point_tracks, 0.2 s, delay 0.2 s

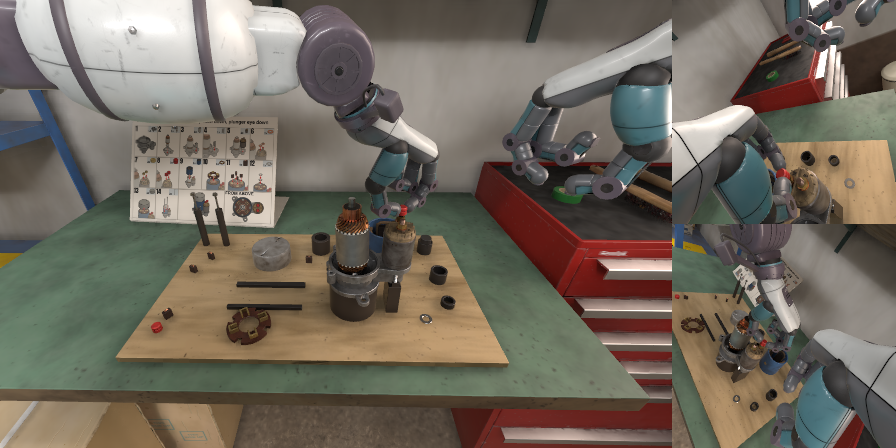R 248 -41 336, 0 85 52, -52 -44 73, 7, tips 24 39 134, 26 78 136, 9 54 93. L 103 -19 478, 1 85 52, -83 29 -47, 3, tips 24 -41 133, 27 -72 135, 9 -56 78. Base. Camera 436, 0 -86 -52
0: (603.7, 67.6, 0.274)
1: (566.5, 191.3, 0.326)
2: (541.7, 183.0, 0.346)
3: (0.024, 0.039, 0.134)
4: (0.026, 0.078, 0.136)
5: (0.009, 0.054, 0.093)
10: (408.1, 136.6, 0.416)
11: (393.9, 213.4, 0.473)
12: (404.2, 209.5, 0.484)
13: (0.024, -0.041, 0.133)
14: (0.027, -0.072, 0.135)
15: (0.009, -0.056, 0.078)
base: (0.000, 0.000, 0.000)

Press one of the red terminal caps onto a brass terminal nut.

0: (603.5, 67.7, 0.274)
1: (566.4, 191.3, 0.326)
2: (541.6, 183.0, 0.346)
10: (407.1, 144.8, 0.422)
11: (393.8, 219.5, 0.479)
12: (402.8, 216.0, 0.489)
13: (0.025, -0.045, 0.130)
14: (0.028, -0.068, 0.133)
